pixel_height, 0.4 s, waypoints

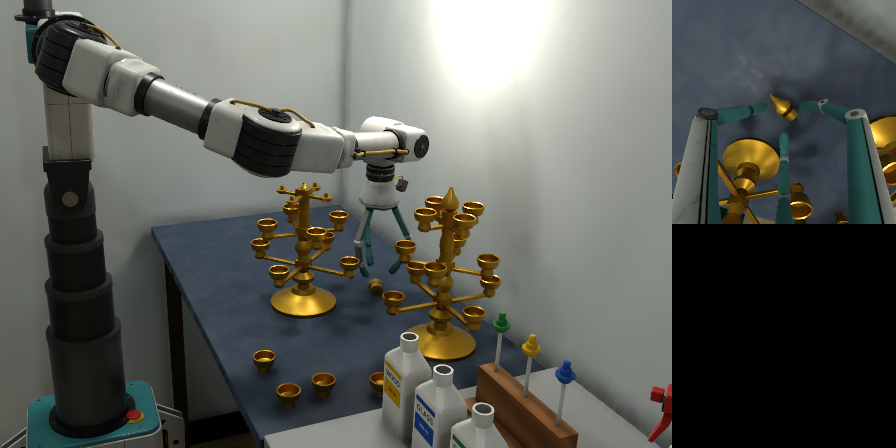R 102 657 1475, 0 100 0, 32 0 -95, 54, tips 0 -33 199, 29 17 199, -29 17 200. Base. Camera 719, 1 35 94, 100 -2 0

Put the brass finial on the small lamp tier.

R374281026500500500501t500501500i500500500m501499500 B500500500
